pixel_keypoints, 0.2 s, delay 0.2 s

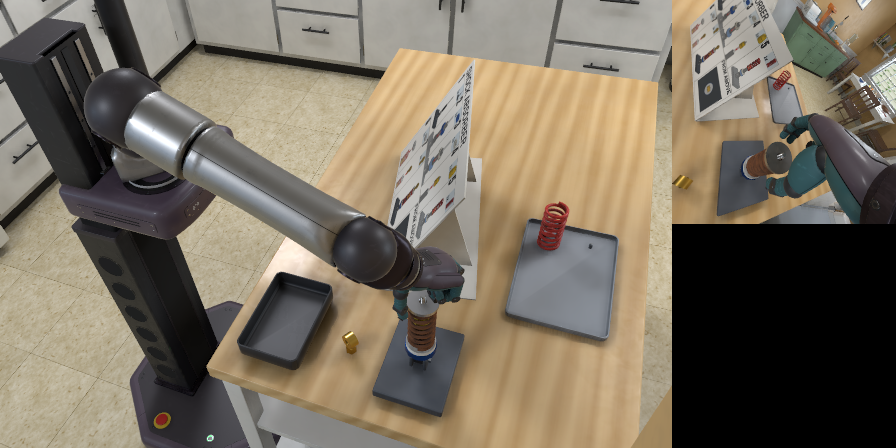R 132 114 898, 7 69 72, 82 -45 36, 64, tips 15 8 125, 24 86 125, 7 86 126, -10 40 66, -22 39 59. Base. Camera 930, -7 -70 -71

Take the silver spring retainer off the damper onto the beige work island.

R589534503564634502607591504t500500500i500500500m500500500r500500499l500500500 B500500500
